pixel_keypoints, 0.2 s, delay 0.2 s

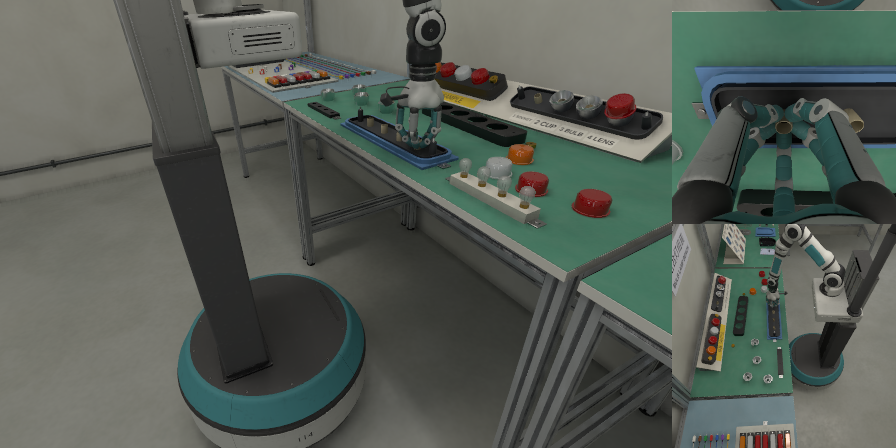R 205 -206 935, 5 85 53, 46 -49 74, 13, tips 0 -15 145, 14 -4 145, 9 11 145, -8 11 145, -13 -5 145. Base. Camera 1167, -6 -84 -53

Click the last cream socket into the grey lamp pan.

R583311508579387511581382505t500522485i471508478m482476478r518475477l528510478 B500500500
